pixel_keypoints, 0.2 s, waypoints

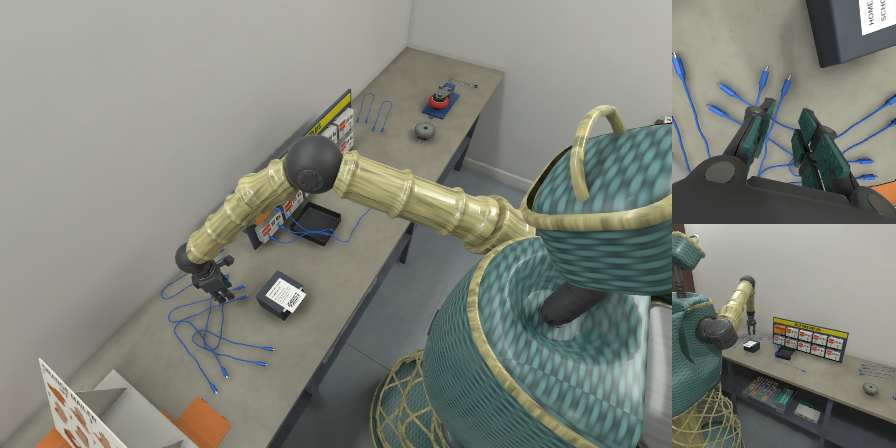R -369 222 1111, 11 57 81, 38 73 -56, 34. Base. Camera 1912, -4 -59 -81

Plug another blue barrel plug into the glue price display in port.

R375581518388594516390615517 B500500500
